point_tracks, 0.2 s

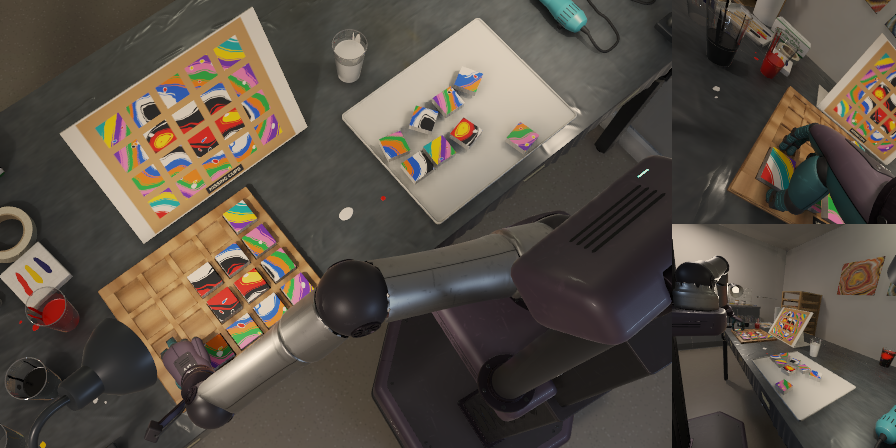R -277 278 1407, 1 33 94, -61 -74 27, 59, tips 15 10 124, 24 84 126, 6 84 126, -10 40 61, -22 40 55. Base. Camera 1448, 0 -34 -94
0: (173.5, 361.0, 1.294)
1: (198.8, 388.1, 1.397)
2: (175.3, 354.6, 1.418)
3: (0.015, 0.010, 0.124)
4: (0.024, 0.084, 0.126)
5: (0.006, 0.084, 0.126)
6: (-0.010, 0.040, 0.061)
7: (-0.022, 0.040, 0.055)
base: (0.000, 0.000, 0.000)

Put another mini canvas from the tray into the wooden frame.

0: (173.1, 360.7, 1.291)
1: (198.4, 387.9, 1.394)
2: (175.0, 354.4, 1.415)
4: (0.024, 0.083, 0.126)
5: (0.006, 0.083, 0.126)
6: (-0.010, 0.040, 0.063)
7: (-0.021, 0.039, 0.059)
